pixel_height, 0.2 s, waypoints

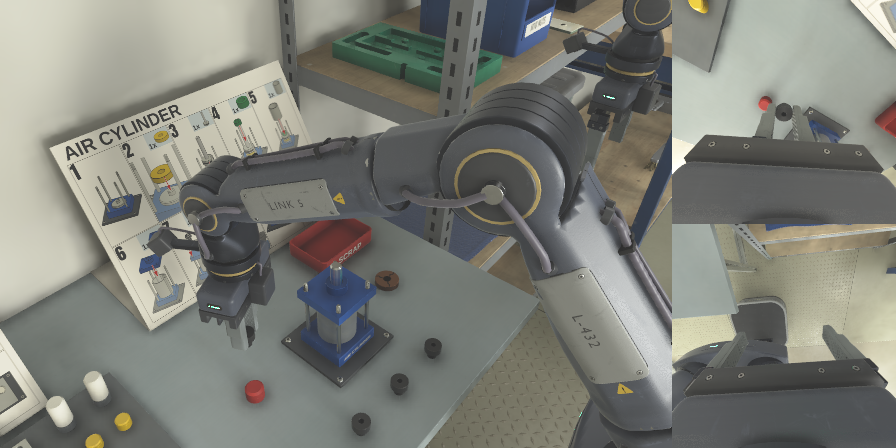R 409 443 738, 0 100 0, 67 0 74, 110. L -128 565 480, -1 100 0, 27 0 96, 23. Base. Camera 650, -1 62 78, 100 1 0

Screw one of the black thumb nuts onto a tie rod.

R602147207500500500500 L267301129500448500477 B500500500
